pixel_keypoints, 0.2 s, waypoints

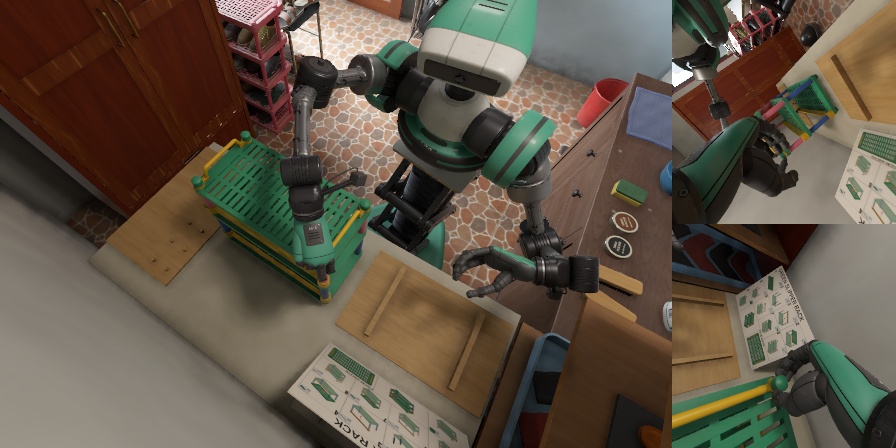R -30 81 708, -4 44 90, 22 88 -42, 17, tips 15 30 124, 24 63 125, 6 63 125, -10 43 56, -22 42 51. L 287 133 728, -87 49 -1, 38 66 -65, 34, tips 15 -22 124, 21 -71 125, 4 -71 125, -13 -72 121, -27 -74 109. Base. Camera 1820, 1 -46 -89

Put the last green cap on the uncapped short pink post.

R485522501485547496486562504t501508498i499496499m500496499r500500500l501499501 L674548500636604497619572503t500500499i500500500m500500499l500500500 B500500500
